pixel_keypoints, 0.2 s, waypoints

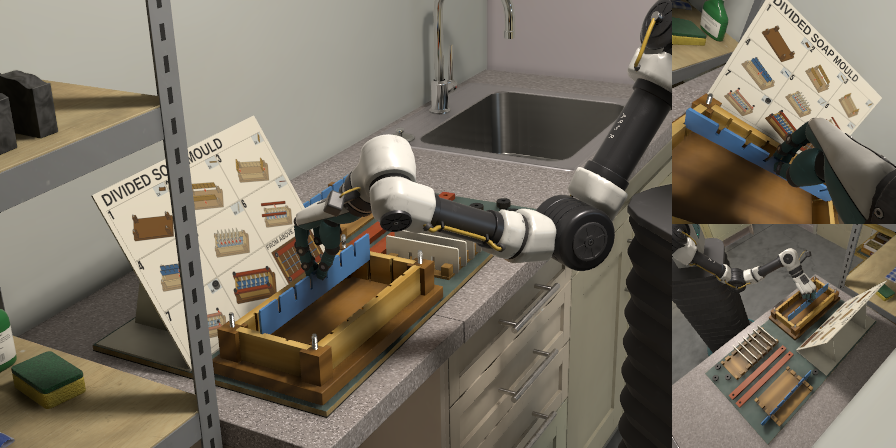R -28 69 1625, -4 89 45, -81 -29 51, 0, tips 15 40 125, 24 53 126, 7 54 125, -10 43 56, -22 42 50. Base. Camera 815, -6 -92 -39

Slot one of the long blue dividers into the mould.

R484472503t504517494i497490496m499493496r500500500l501499501 B500500500
